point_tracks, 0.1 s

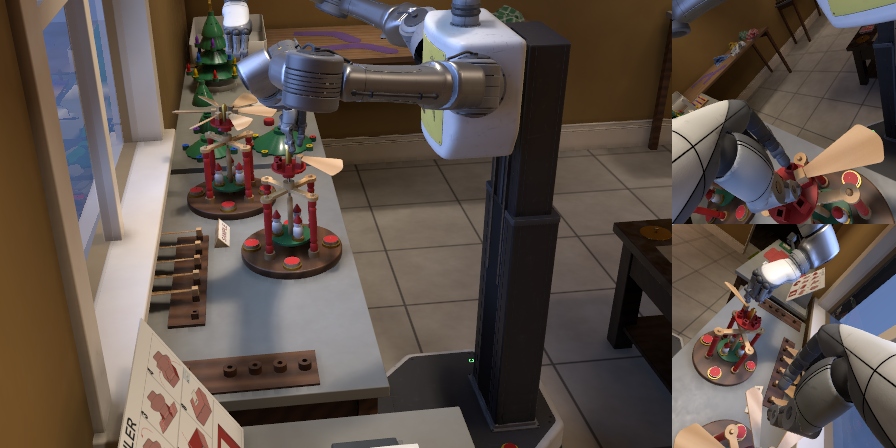R -238 -423 2079, 2 88 48, 2 48 -88, 10, tips 16 32 134, 17 69 135, 7 47 80, -11 43 72. L -94 -188 1881, 7 89 45, -40 44 -80, 10, tips 15 -32 135, 16 -69 135, 7 -48 69, -11 -46 63. Base. Camera 1015, -2 -89 -47
0: (239.6, 13.5, 2.021)
1: (243.8, 58.2, 2.092)
2: (242.8, 61.7, 2.065)
3: (0.016, 0.032, 0.134)
4: (0.017, 0.069, 0.135)
5: (0.007, 0.047, 0.080)
6: (-0.011, 0.043, 0.072)
10: (290.2, 93.8, 1.827)
11: (292.1, 145.3, 1.869)
12: (297.9, 140.7, 1.894)
13: (0.015, -0.032, 0.135)
14: (0.016, -0.069, 0.135)
15: (0.007, -0.048, 0.069)
16: (-0.011, -0.046, 0.063)
base: (0.000, 0.000, 0.000)

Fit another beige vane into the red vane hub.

0: (237.8, 7.3, 2.001)
1: (242.8, 52.8, 2.071)
2: (239.8, 56.1, 2.045)
6: (-0.011, 0.043, 0.071)
10: (280.8, 89.8, 1.783)
11: (283.6, 142.6, 1.826)
12: (288.2, 137.9, 1.850)
15: (0.007, -0.047, 0.076)
16: (-0.011, -0.045, 0.068)
